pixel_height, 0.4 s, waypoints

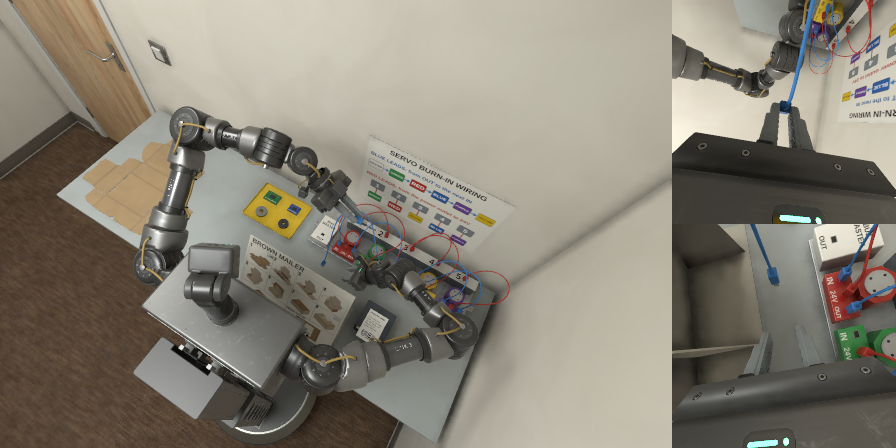R 126 1276 481, -49 82 29, 51 0 86, 34. L 107 854 492, 70 57 -42, 51 0 86, 14. Base. Camera 1404, 6 88 48, 100 -6 0

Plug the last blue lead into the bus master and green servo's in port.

R347273129 L354215550500500500486 B500500500
